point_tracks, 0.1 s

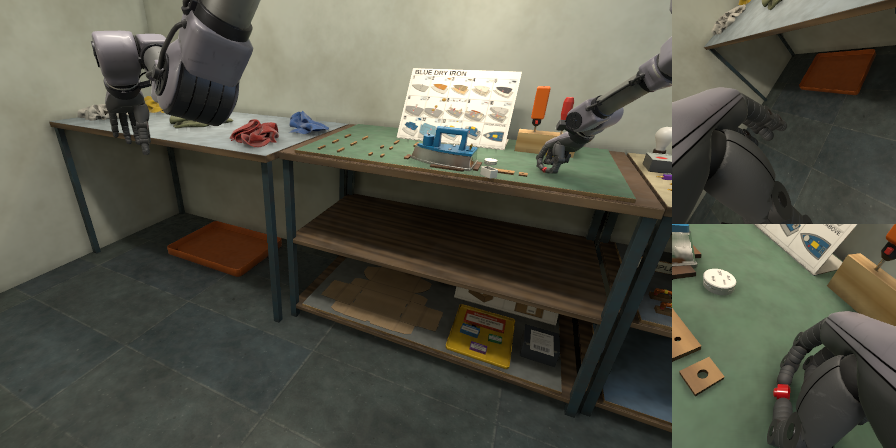R 635 -157 1135, -19 89 42, 4 -42 91, 3, tips 15 32 108, 22 57 109, 5 43 68, -11 41 61, -27 39 55. L -449 -187 872, -1 90 43, 47 38 -80, 96, tips 15 12 123, 26 -105 124, 5 -106 125, -16 -106 122, -40 -102 103. Base. Camera 1141, 1 -90 -43
0: (561.2, 132.4, 1.085)
1: (545.4, 172.5, 1.125)
2: (541.8, 170.2, 1.146)
3: (0.015, 0.032, 0.108)
4: (0.022, 0.057, 0.109)
5: (0.005, 0.043, 0.068)
6: (-0.011, 0.041, 0.061)
7: (-0.027, 0.039, 0.055)
10: (131.3, 88.9, 0.820)
11: (144.5, 148.7, 0.826)
12: (141.7, 138.1, 0.918)
13: (0.015, 0.012, 0.123)
14: (0.026, -0.105, 0.124)
15: (0.005, -0.106, 0.125)
16: (-0.016, -0.106, 0.122)
17: (-0.040, -0.102, 0.103)
base: (0.000, 0.000, 0.000)

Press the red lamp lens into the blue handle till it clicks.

0: (557.6, 131.7, 1.081)
1: (545.4, 172.2, 1.126)
2: (542.4, 170.1, 1.144)
3: (0.016, 0.035, 0.108)
4: (0.022, 0.054, 0.108)
5: (0.005, 0.043, 0.069)
10: (131.3, 88.9, 0.821)
11: (144.5, 148.7, 0.826)
12: (141.7, 138.1, 0.919)
